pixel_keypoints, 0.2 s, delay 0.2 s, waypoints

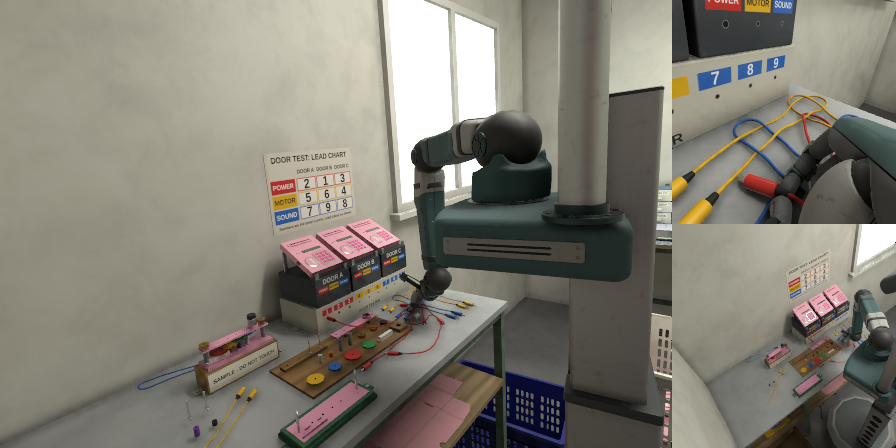R 252 295 1242, -41 81 42, 45 -22 86, 0, tips 19 38 104, 19 56 106, 6 44 64. Camera 527, -10 -98 -18

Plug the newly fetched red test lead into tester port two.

R589587500571628500572624500t500505499i501496499m500501499
